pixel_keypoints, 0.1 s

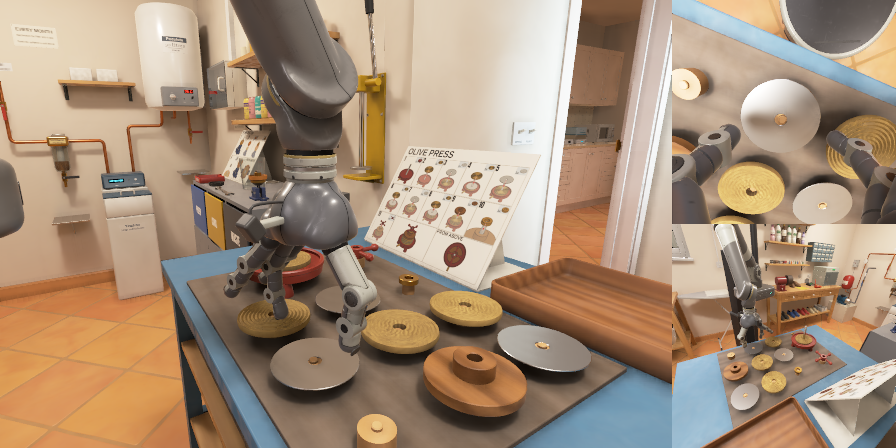R -30 118 492, 0 97 26, -76 -17 63, 95, tips 0 -60 176, 30 125 157, 0 58 178, -30 125 157. Base. Camera 324, -1 -97 -24

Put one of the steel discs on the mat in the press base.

R474507505512668501444622506t500499500i500500500m500500500r500499501 B500500500
